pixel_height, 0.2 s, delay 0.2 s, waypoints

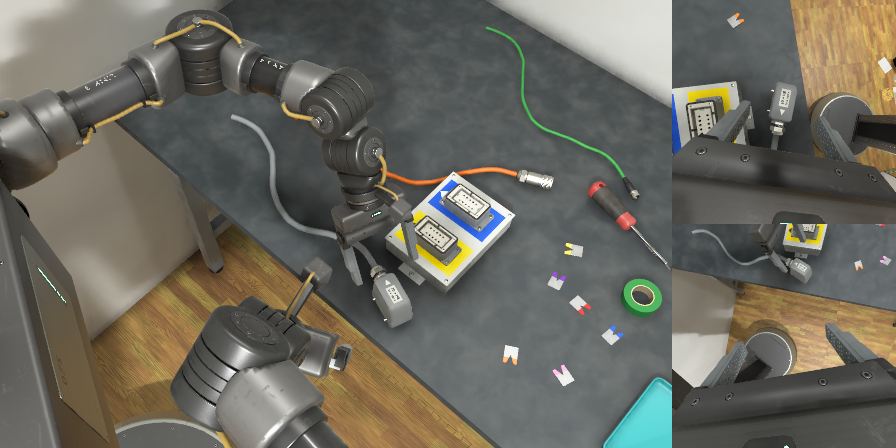R -78 856 357, 8 91 41, 95 6 -31, 110. L 39 1071 572, 21 87 -45, -90 0 -43, 90. Camera 1183, -3 86 52, 100 4 0

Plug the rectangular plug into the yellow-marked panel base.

R296337327 L389274085500499499486
